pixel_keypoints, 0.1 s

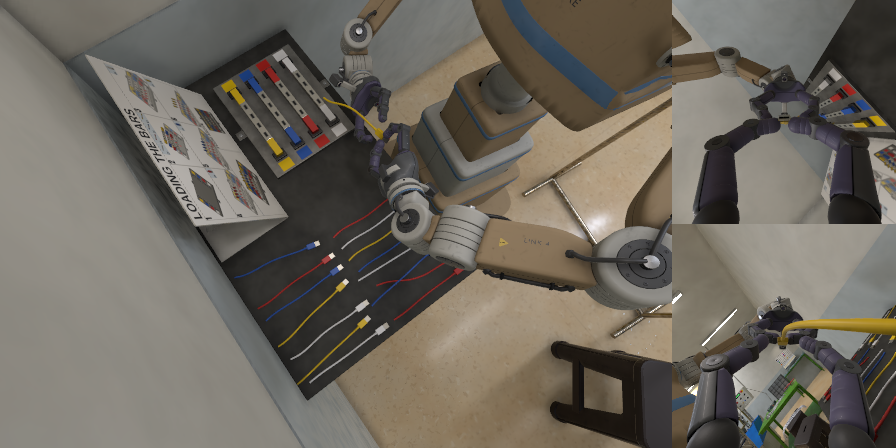R 78 -195 725, 12 76 -64, -46 61 64, 35, tips 0 -26 146, 0 26 147. L 92 -173 711, -16 -77 62, -46 61 65, 7, tips 0 13 130, 0 -11 131. Base. Camera 860, 0 -25 -97

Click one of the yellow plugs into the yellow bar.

R528307498546336496530372501t500500500i500500500 L562430503543372499548361505t500494496i500509495 B500500500
